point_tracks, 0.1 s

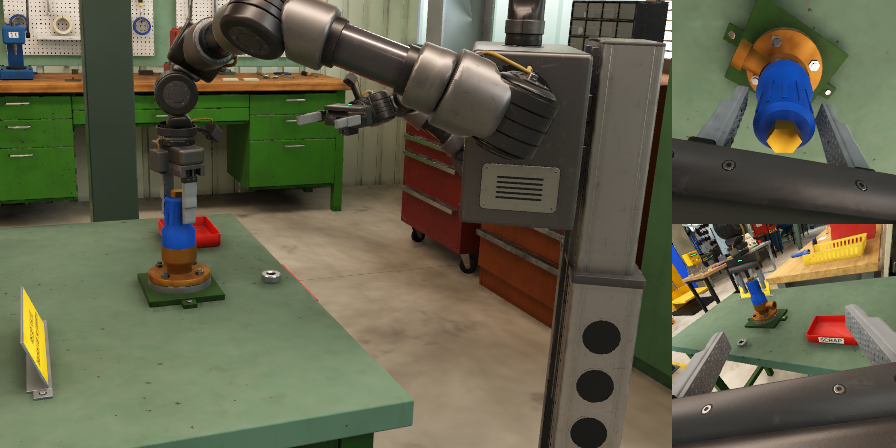R -36 -235 1786, -67 24 -70, -74 -16 66, 110. L -276 -21 1366, -3 96 27, 63 23 -74, 66. Base. Camera 499, 3 -96 -27
0: (353.7, 113.1, 1.870)
1: (340.4, 122.7, 1.744)
2: (299.3, 118.8, 1.829)
10: (176.0, 143.6, 1.333)
11: (189.4, 216.8, 1.334)
12: (166.0, 206.1, 1.397)
base: (0.000, 0.000, 0.000)

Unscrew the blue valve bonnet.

0: (353.7, 113.1, 1.870)
1: (340.3, 122.7, 1.743)
2: (299.3, 118.8, 1.829)
10: (176.1, 143.7, 1.333)
11: (183.9, 214.4, 1.348)
12: (171.5, 208.6, 1.382)
